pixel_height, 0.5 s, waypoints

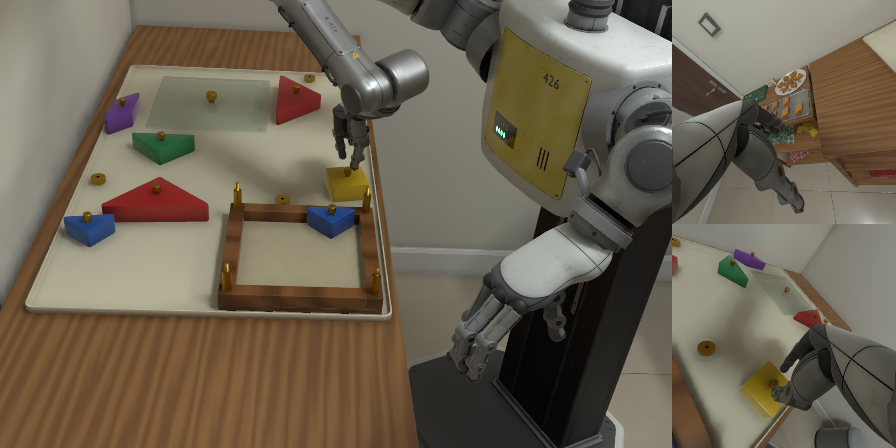R 67 732 1273, 0 100 1, -49 -1 87, 13, tips 15 30 134, 16 71 136, 7 47 81, -11 44 72. L 220 577 629, 0 100 0, 90 0 43, 104, tips 9 10 133, 25 -112 135, 6 -113 135, -11 -113 131. Base. Camera 810, 3 57 82, 100 -6 0

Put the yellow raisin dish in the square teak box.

R347166058500500500493t501504500i501493500m500500500r500500500 L507340234500500500500 B500500500
